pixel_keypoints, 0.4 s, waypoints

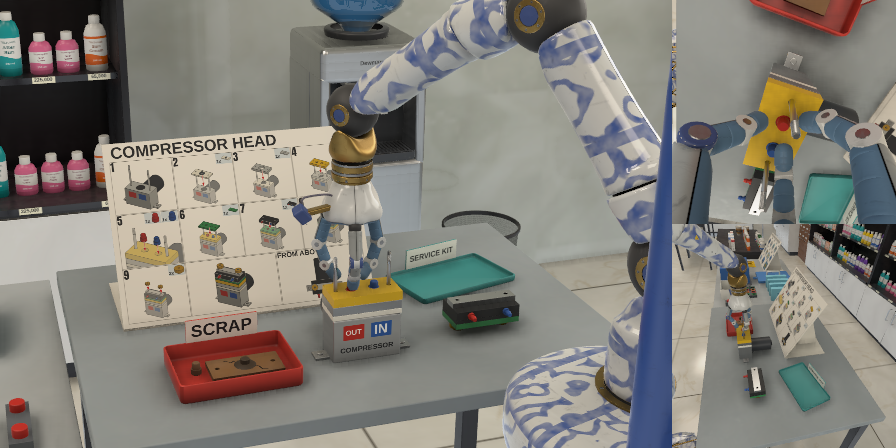R 22 74 1663, -1 93 37, -12 -37 92, 30, tips 0 -25 147, 21 12 147, -18 10 146. Base. Camera 797, 1 -93 -36

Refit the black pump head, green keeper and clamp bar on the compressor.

R516407488517533489513515487t500504500i498499500m500501500 B500500500
